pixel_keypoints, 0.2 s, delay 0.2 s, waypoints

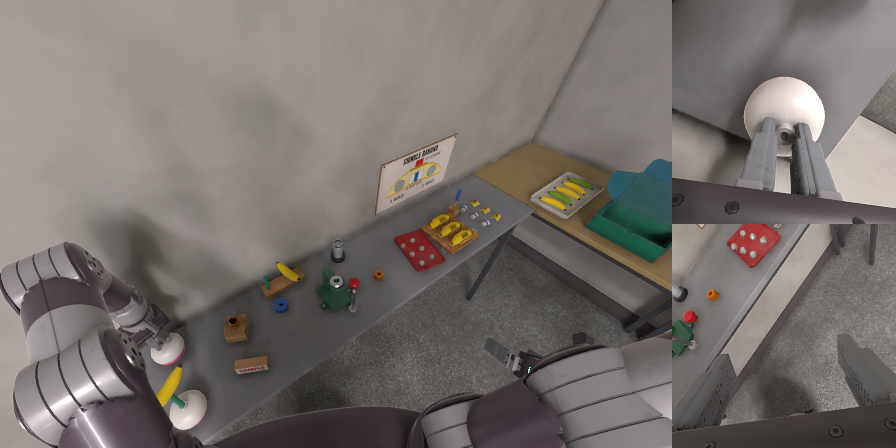R 396 287 654, -10 -2 99, 95 30 10, 94. L -484 325 804, 0 71 71, -62 55 -56, 18. Base. Camera 879, 0 -71 -70

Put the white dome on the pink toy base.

R719731500651679500695698500 L306645505324675518331675491 B500500499
